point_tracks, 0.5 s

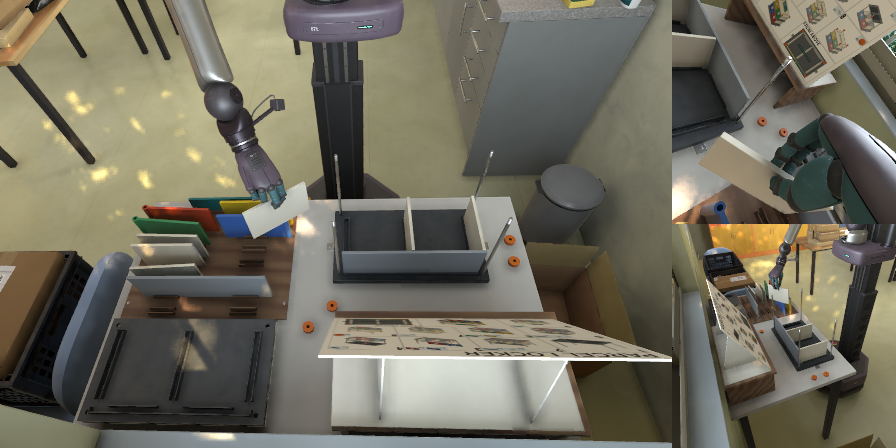R -141 -60 903, 6 57 82, 53 67 -51, 3, tips 15 38 124, 24 55 126, 6 56 125, -10 42 56, -22 42 51. Base. Camera 917, -6 -57 -82
0: (263.3, 160.5, 0.804)
1: (271.8, 193.9, 0.908)
2: (276.3, 200.2, 0.897)
3: (0.015, 0.038, 0.124)
4: (0.024, 0.055, 0.126)
5: (0.006, 0.056, 0.125)
6: (-0.010, 0.042, 0.056)
7: (-0.022, 0.042, 0.051)
base: (0.000, 0.000, 0.000)

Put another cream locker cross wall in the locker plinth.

0: (295.7, 160.3, 0.807)
1: (299.4, 195.0, 0.909)
2: (306.4, 198.5, 0.902)
3: (0.017, 0.049, 0.120)
4: (0.022, 0.048, 0.123)
5: (0.006, 0.050, 0.122)
